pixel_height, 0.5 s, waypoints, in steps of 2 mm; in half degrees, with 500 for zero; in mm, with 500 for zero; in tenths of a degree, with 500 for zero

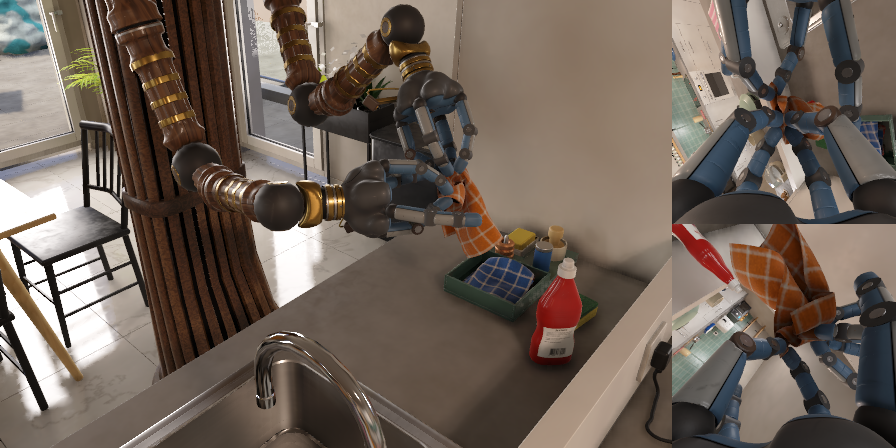R 174 431 880, 98 5 19, 3 -99 11, 0, tips 0 -9 175, 118 0 177, 0 8 175, -116 0 177. L 189 406 937, 25 75 -62, -85 47 22, 9, tips 0 14 177, 13 0 178, 0 -15 177, -13 0 177. Base. Camera 1686, -1 48 88, 100 3 0

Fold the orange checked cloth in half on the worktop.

R443194628t500512492i498500501m500481487r500500500 L449166641500500500519t500510501i511500502m500491502r489499502 B500500500
